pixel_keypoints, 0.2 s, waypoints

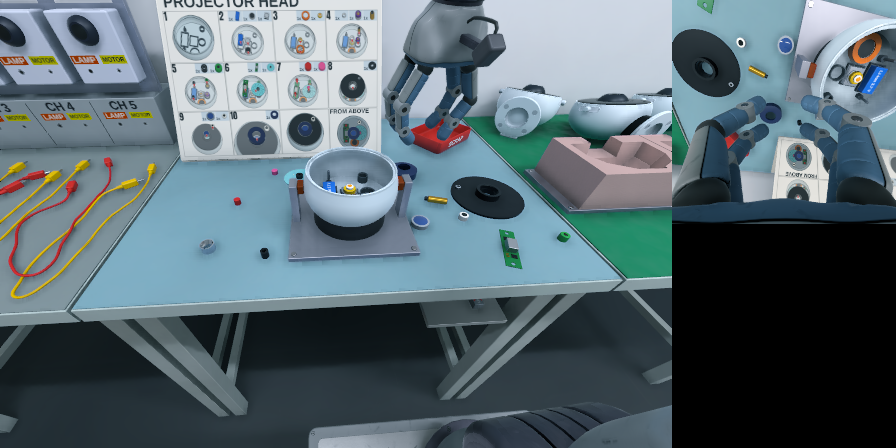R 129 -148 407, -3 66 75, -96 18 -19, 38, tips 19 -27 147, 18 27 147, -18 27 146, -18 -27 147. Base. Head -4 43. Camera 1071, 0 -73 -68

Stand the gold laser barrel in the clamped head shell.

R622230541604357543580371514t500500500i500500500m500500500r500500500 B500500500 E499500
